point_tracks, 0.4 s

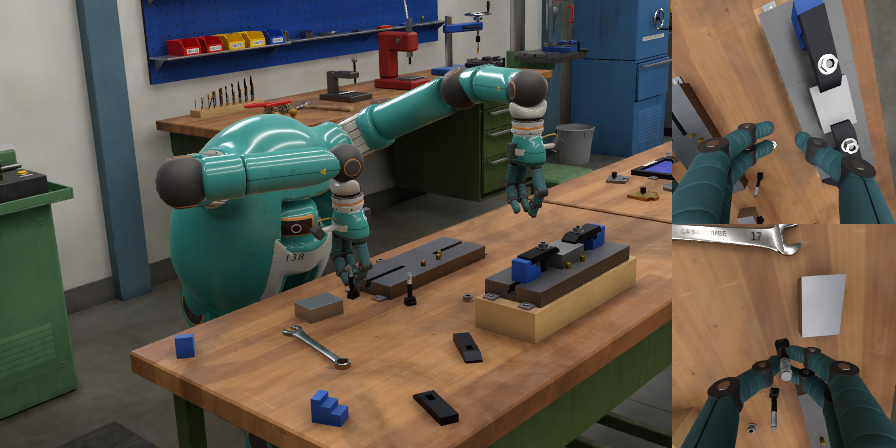R 36 104 1693, 8 92 38, -57 -26 78, 0, tips 0 -9 146, 12 11 147, -12 4 145. L 379 -34 1730, 5 96 28, 35 25 -90, 22, tips 0 20 145, 12 -19 147, -12 -19 147. Base. Camera 665, -5 -96 -28
0: (348.5, 219.4, 1.648)
1: (356.4, 278.2, 1.685)
2: (350.4, 275.0, 1.701)
3: (0.000, -0.009, 0.146)
4: (0.012, 0.011, 0.147)
5: (-0.012, 0.004, 0.145)
10: (526.4, 146.4, 1.696)
11: (531.9, 208.3, 1.711)
12: (520.2, 203.5, 1.749)
13: (0.000, 0.020, 0.145)
14: (0.012, -0.019, 0.147)
15: (-0.012, -0.019, 0.147)
base: (0.000, 0.000, 0.000)

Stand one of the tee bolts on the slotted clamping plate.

0: (357.4, 206.7, 1.735)
1: (365.6, 261.7, 1.777)
2: (359.5, 258.7, 1.792)
3: (0.000, -0.005, 0.144)
4: (0.012, 0.005, 0.145)
5: (-0.012, 0.005, 0.146)
10: (526.5, 146.5, 1.696)
11: (532.0, 208.4, 1.710)
12: (520.2, 203.5, 1.749)
13: (0.000, 0.021, 0.145)
